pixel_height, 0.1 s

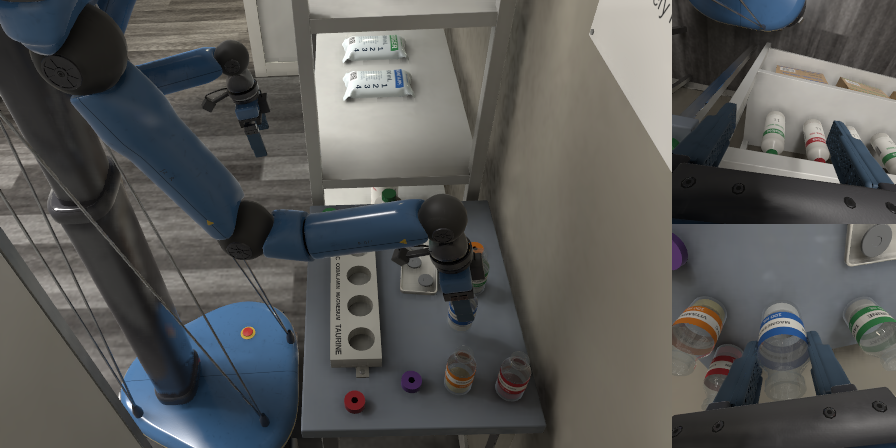R 193 859 603, 26 97 -2, 7 0 100, 47. L -219 870 1108, 15 99 1, -4 0 100, 94. Base. Camera 962, -3 73 68, 100 4 0

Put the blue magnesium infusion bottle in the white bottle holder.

R438292115500500500490 L260137093 B500500500
